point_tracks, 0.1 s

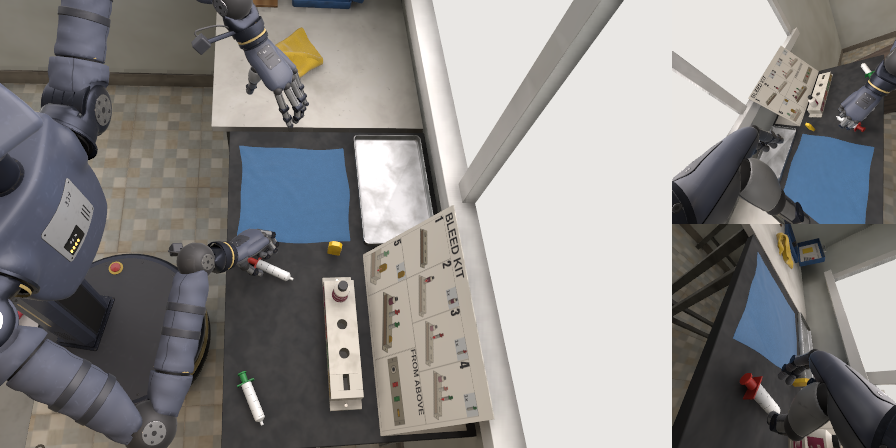R -166 84 1196, 40 52 76, 41 -84 36, 46, tips 15 16 124, 24 77 125, 7 77 125, -10 41 66, -21 39 59. L -136 -248 1073, -11 44 89, -77 -60 21, 96, tips 15 12 123, 21 -106 124, 4 -106 125, -13 -107 122, -28 -104 102. Base. Camera 1995, 11 -44 -89
0: (235.9, 233.1, 1.106)
1: (257.2, 271.6, 1.184)
2: (270.2, 247.1, 1.208)
3: (0.015, 0.016, 0.124)
4: (0.024, 0.077, 0.125)
5: (0.007, 0.077, 0.125)
6: (-0.010, 0.041, 0.066)
7: (-0.021, 0.039, 0.059)
10: (269.2, 63.0, 0.966)
11: (249.2, 88.9, 1.085)
12: (290.6, 119.9, 1.061)
13: (0.015, 0.012, 0.123)
14: (0.021, -0.106, 0.124)
15: (0.004, -0.106, 0.125)
16: (-0.013, -0.107, 0.122)
17: (-0.028, -0.104, 0.102)
base: (0.000, 0.000, 0.000)

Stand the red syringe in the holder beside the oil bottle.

0: (236.2, 234.7, 1.113)
1: (257.4, 272.9, 1.192)
2: (270.3, 248.5, 1.216)
4: (0.024, 0.078, 0.125)
5: (0.007, 0.078, 0.125)
10: (269.1, 63.1, 0.966)
11: (249.2, 88.9, 1.085)
12: (290.5, 119.9, 1.061)
